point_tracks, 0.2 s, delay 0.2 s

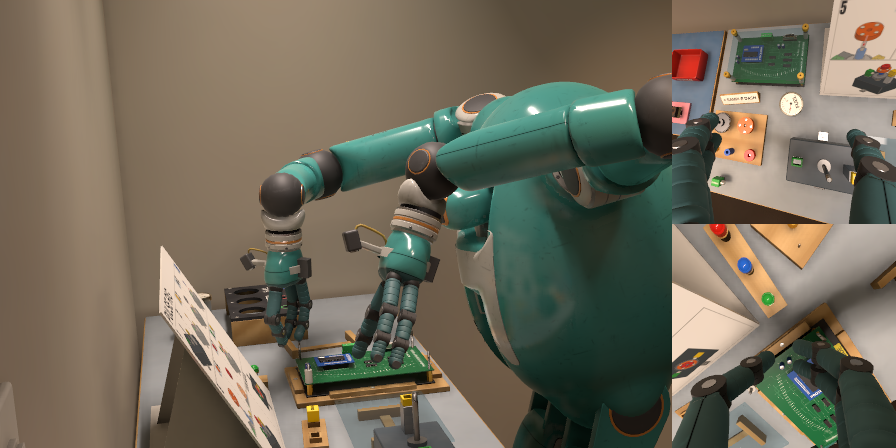R -80 181 1814, 3 97 23, 45 -22 87, 18, tips 0 -18 145, 12 17 146, -12 16 147. L 46 153 1337, -33 94 -13, -20 6 98, 126, tips 0 75 145, 12 -74 147, -12 -74 147. Base. Camera 600, -7 -98 -18
0: (283.8, 262.7, 1.786)
1: (281.0, 336.3, 1.798)
2: (292.0, 329.4, 1.830)
3: (0.000, -0.018, 0.145)
4: (0.012, 0.017, 0.146)
5: (-0.012, 0.016, 0.147)
10: (404.0, 256.3, 1.352)
11: (359.5, 346.3, 1.408)
12: (387.0, 352.2, 1.265)
13: (0.000, 0.075, 0.145)
14: (0.012, -0.074, 0.147)
15: (-0.012, -0.074, 0.147)
base: (0.000, 0.000, 0.000)

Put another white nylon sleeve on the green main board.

0: (231.4, 259.1, 1.847)
1: (227.6, 329.5, 1.865)
2: (247.0, 324.5, 1.884)
3: (0.000, -0.017, 0.145)
5: (-0.012, 0.017, 0.147)
10: (404.3, 256.2, 1.352)
11: (359.8, 346.3, 1.408)
12: (387.5, 352.2, 1.265)
